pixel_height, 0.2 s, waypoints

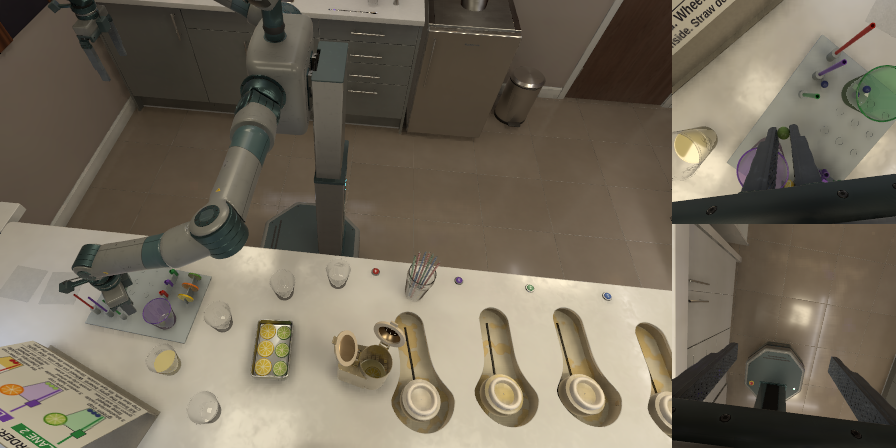R -738 805 1172, 0 100 0, 9 0 100, 128. L -586 1081 421, -9 100 -4, -57 -1 82, 17. Base. Camera 1202, 1 83 55, 100 -1 0

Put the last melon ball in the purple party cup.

R113063397500500500500 L147306127506467492498 B500500500
